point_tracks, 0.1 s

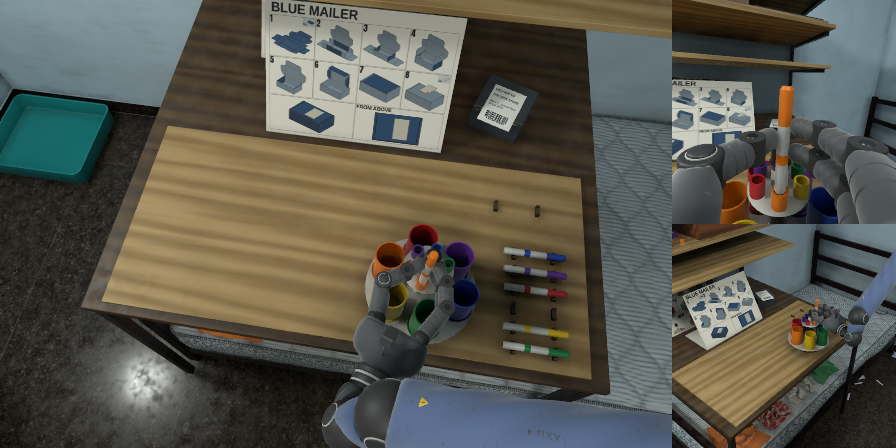R 145 79 826, 48 -79 39, 88 43 -21, 9, tips 0 -16 176, 15 15 178, -15 15 178. Base. Camera 1797, -1 -44 -90
0: (392.6, 337.3, 0.780)
1: (416.8, 268.0, 0.829)
2: (433.4, 276.1, 0.823)
3: (0.000, -0.016, 0.176)
4: (0.015, 0.015, 0.178)
5: (-0.015, 0.015, 0.178)
base: (0.000, 0.000, 0.000)

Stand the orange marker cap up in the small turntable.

0: (391.9, 338.2, 0.785)
1: (418.5, 270.6, 0.833)
2: (429.8, 276.1, 0.829)
3: (0.000, -0.010, 0.174)
4: (0.015, 0.010, 0.176)
5: (-0.015, 0.009, 0.176)
